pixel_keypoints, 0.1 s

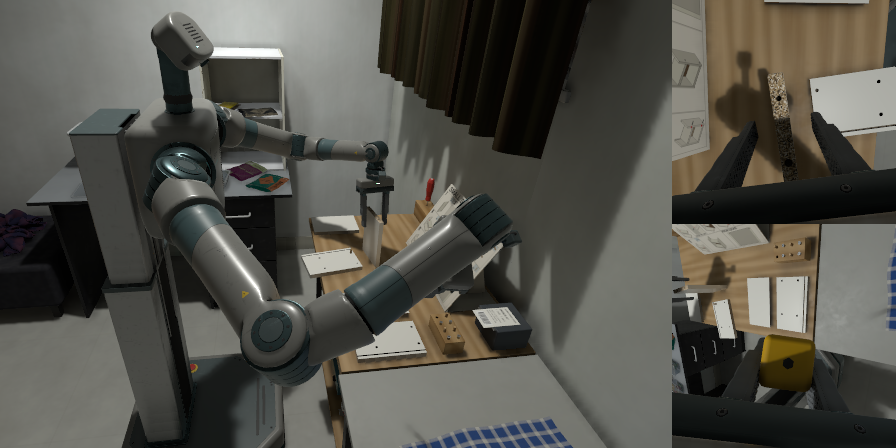R 187 117 853, -12 46 88, -3 89 -46, 42. L 140 -7 1536, 1 94 34, -95 12 -30, 70. Base. Camera 909, 4 -87 -50

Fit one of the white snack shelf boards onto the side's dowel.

R610549500589566497591601502 L534449520526500502548496502 B500500500
